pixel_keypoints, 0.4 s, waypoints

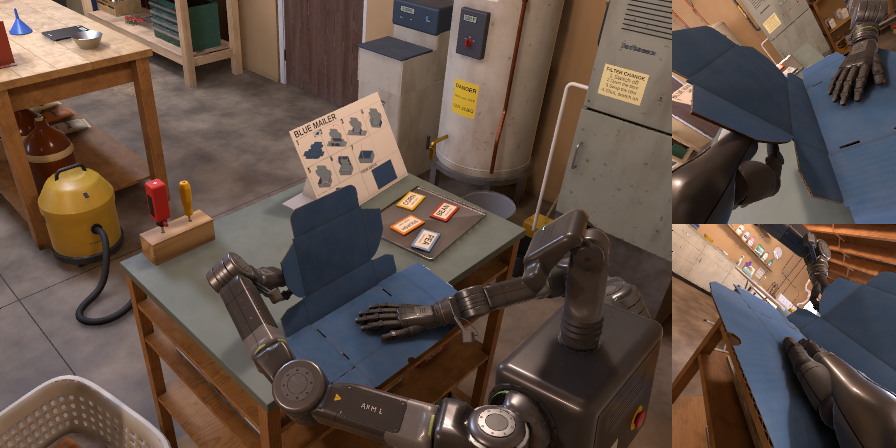R 138 297 1492, -50 73 47, -87 -39 -31, 32, tips 55 104 74, 28 145 94, 4 156 98, -18 148 93, -40 125 81. L -130 193 1415, 8 75 66, -57 58 -59, 51, tips 28 -83 88, 28 -146 94, 4 -154 102, -9 -33 67, -19 -34 63. Base. Camera 1874, 2 -83 -55

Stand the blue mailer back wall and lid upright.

R580633502562686501547678504t500500500i499498503m501491510r501490511l501495506 L449564478446634478465609475t500500500i499505505m500500500r500500500l501500501 B500500500
